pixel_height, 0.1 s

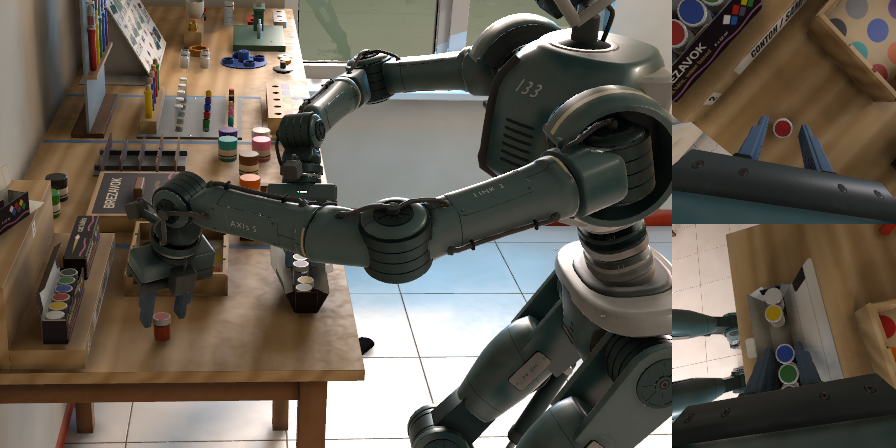R -27 738 1549, 4 86 -51, -100 0 -8, 29. L -219 737 1357, -18 95 25, 82 0 57, 43. Base. Camera 780, 2 40 92, 100 -4 0

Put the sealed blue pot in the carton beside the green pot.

R301260042500500500511 L162314040500500500479 B500500500
